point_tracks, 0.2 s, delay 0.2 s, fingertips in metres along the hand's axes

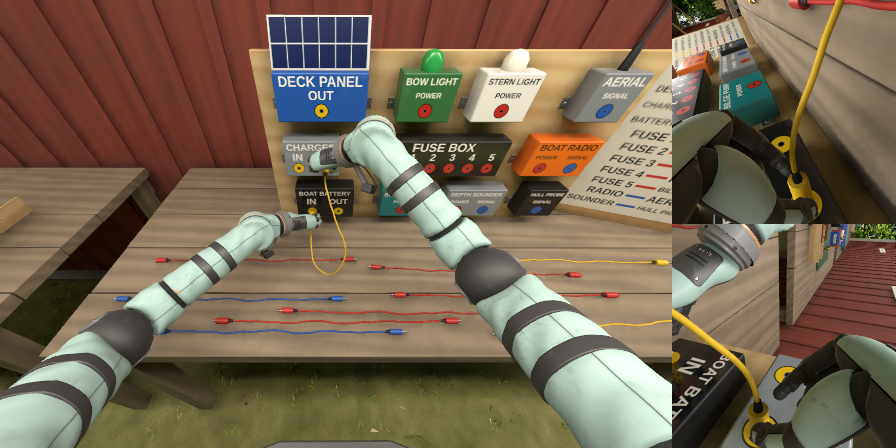R -29 -135 609, 0 -1 100, -100 -1 0, 14, tips 14 21 104, 13 58 106, 5 36 60. L -74 -19 718, 6 -25 97, -100 4 7, 14, tips 14 -21 104, 13 -58 105, 6 -37 59. Base. Head 0 36. Camera 562, 0 -72 -70
0: (320.1, 156.2, 0.489)
1: (330.0, 169.2, 0.609)
2: (316.5, 169.0, 0.609)
3 thumb: (0.014, 0.021, 0.104)
4 index: (0.013, 0.058, 0.106)
5 middle: (0.005, 0.036, 0.060)
10: (302.0, 227.4, 0.602)
11: (304.2, 216.7, 0.719)
12: (315.5, 216.2, 0.716)
13 thumb: (0.014, -0.021, 0.104)
14 index: (0.013, -0.058, 0.105)
15 middle: (0.006, -0.037, 0.059)
base: (0.000, 0.000, 0.000)
head: (-0.002, 0.631)

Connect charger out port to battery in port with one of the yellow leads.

0: (319.8, 154.6, 0.479)
1: (329.9, 168.1, 0.599)
2: (316.0, 168.0, 0.599)
4 index: (0.013, 0.058, 0.105)
5 middle: (0.005, 0.037, 0.062)
10: (305.6, 241.0, 0.605)
11: (304.5, 219.8, 0.712)
12: (316.1, 219.8, 0.712)
13 thumb: (0.013, -0.021, 0.104)
15 middle: (0.005, -0.037, 0.060)
head: (-0.005, 0.628)
